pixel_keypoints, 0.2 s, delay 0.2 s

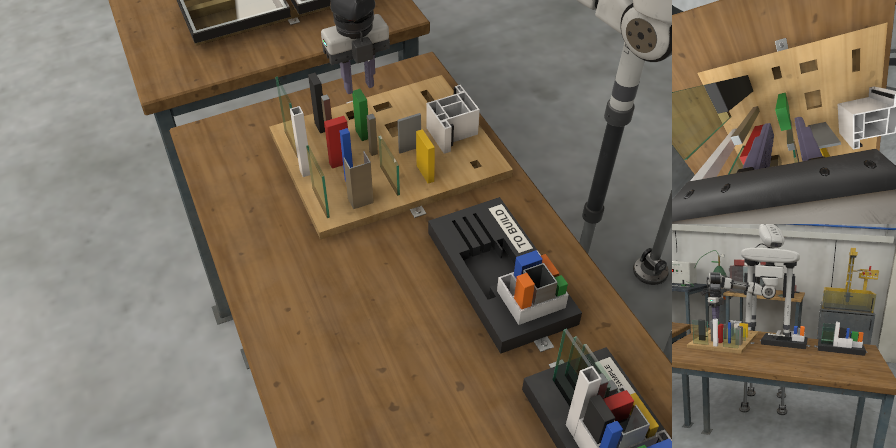R 42 -261 1498, 8 67 74, 94 -30 17, 31. Base. Camera 1071, -8 -66 -74

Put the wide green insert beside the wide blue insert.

R517214505509300505534289505 B500500500
